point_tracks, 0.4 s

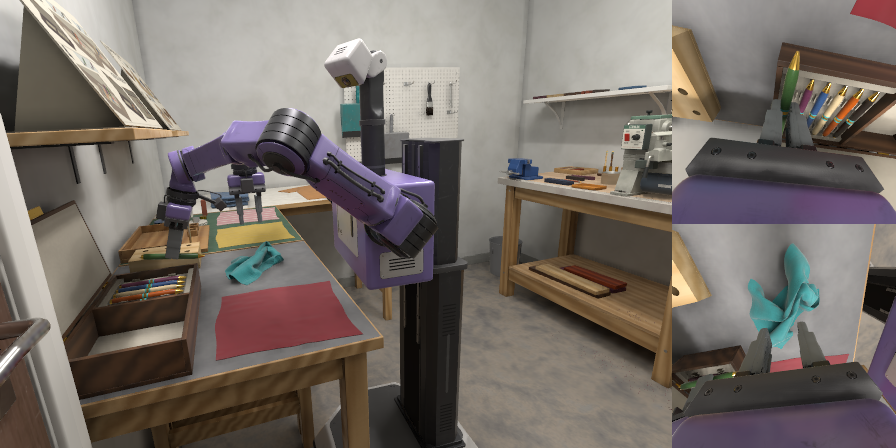R -237 -16 1013, 6 97 25, 96 -12 26, 38. L -388 67 870, -24 95 19, 28 25 -92, 12. Base. Camera 376, -5 -97 -26
0: (244.5, 174.0, 0.983)
1: (238.8, 218.6, 1.005)
2: (260.2, 216.1, 1.021)
10: (180.0, 202.4, 0.848)
11: (171.1, 253.3, 0.855)
12: (172.9, 248.9, 0.885)
base: (0.000, 0.000, 0.000)

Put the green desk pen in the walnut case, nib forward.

0: (244.9, 174.1, 0.984)
1: (239.2, 218.7, 1.006)
2: (260.6, 216.1, 1.022)
10: (152.1, 214.0, 0.830)
11: (150.2, 266.2, 0.842)
12: (152.2, 262.4, 0.866)
